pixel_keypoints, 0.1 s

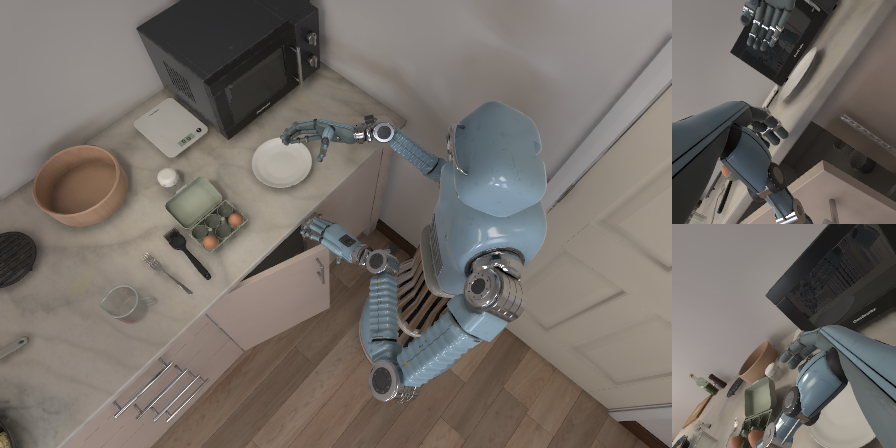R -98 -226 1277, -58 77 -27, -81 -50 31, 108, tips 16 23 126, 25 155 127, 7 155 127, -11 156 122, -28 156 103. L -33 61 1313, -35 45 82, 64 75 -15, 108, tips 16 -23 126, 25 -155 127, 7 -155 127, -11 -156 122, -28 -156 103. Camera 1612, 1 -44 -90

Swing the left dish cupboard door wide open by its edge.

R490341500482398501450371499t500508502i500488500m500488500r500488500l501493503 L502503504502553504475506503
